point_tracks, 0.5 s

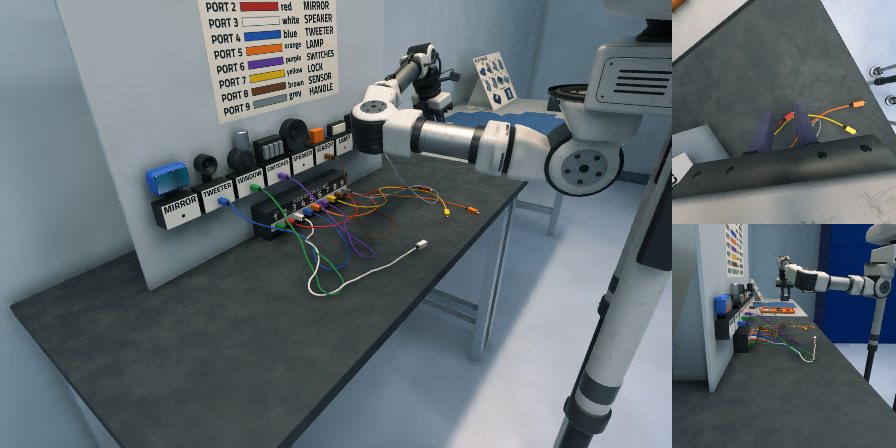R 301 -271 1150, 36 71 60, 52 38 -76, 27. Base. Camera 497, -4 -88 -47
0: (428.6, 93.6, 1.078)
1: (431.7, 129.3, 1.168)
2: (443.2, 132.5, 1.132)
base: (0.000, 0.000, 0.000)

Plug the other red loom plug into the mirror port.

0: (422.2, 100.4, 1.104)
1: (431.8, 135.9, 1.181)
2: (437.4, 140.1, 1.140)
